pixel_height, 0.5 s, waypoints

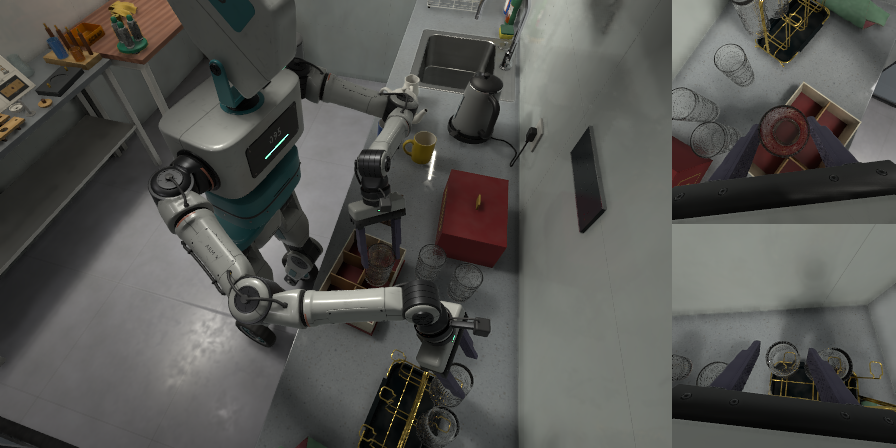R 258 799 189, 47 85 -24, -48 2 -88, 76. L 106 816 475, 11 90 -42, -95 -3 -32, 76. Base. Camera 1000, -1 81 58, 100 1 0

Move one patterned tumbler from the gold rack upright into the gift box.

R463374190498500501500 L379258181502501497491
